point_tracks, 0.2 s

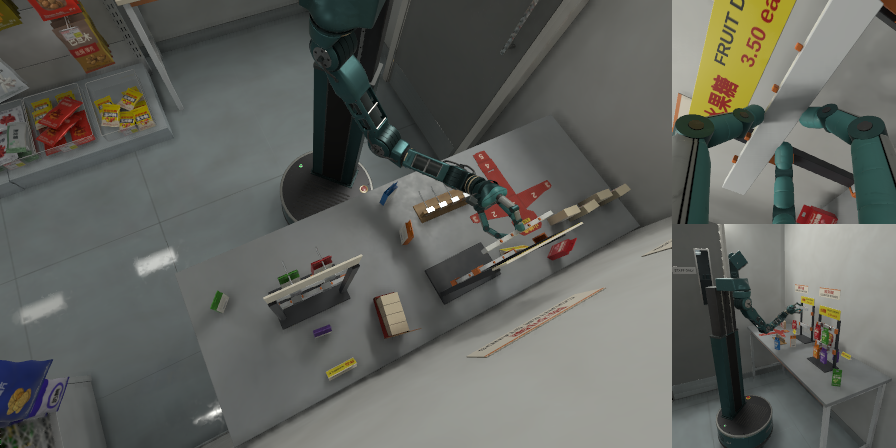R 492 18 973, 48 82 -31, -2 37 93, 36, tips 0 -29 152, 22 13 151, -22 13 151. Base. Camera 1226, 7 -35 -94
0: (486.3, 195.0, 1.011)
1: (518.1, 225.8, 0.947)
2: (508.1, 232.9, 0.999)
3: (0.000, -0.029, 0.152)
4: (0.022, 0.013, 0.151)
5: (-0.022, 0.013, 0.151)
base: (0.000, 0.000, 0.000)

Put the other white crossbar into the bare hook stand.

0: (483.6, 197.4, 1.008)
1: (513.4, 229.8, 0.950)
2: (506.2, 235.0, 0.989)
3: (0.000, -0.017, 0.148)
4: (0.021, 0.007, 0.150)
5: (-0.021, 0.007, 0.150)
base: (0.000, 0.000, 0.010)
